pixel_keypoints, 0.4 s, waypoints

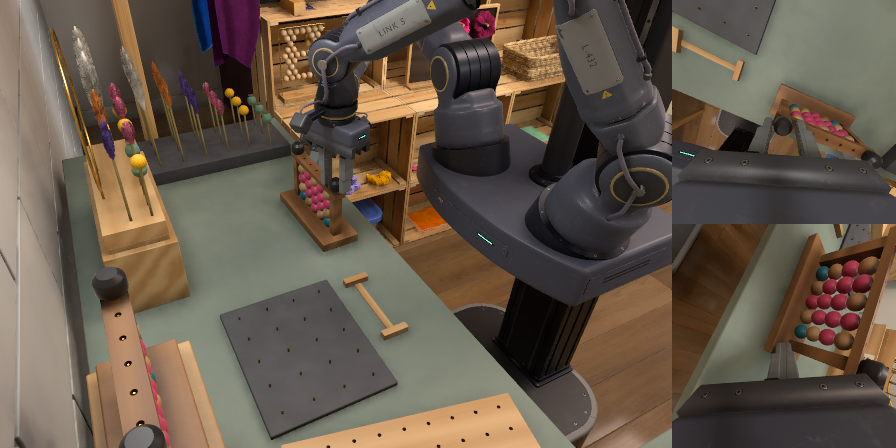R -58 -93 1087, -29 95 -11, -27 -19 -94, 0. L -1 -75 898, -1 80 60, -74 -41 54, 33. Base. Camera 612, 1 -80 -60

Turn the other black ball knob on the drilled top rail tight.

R489359502473439503471435503 L499343500484438480513433521 B500500500
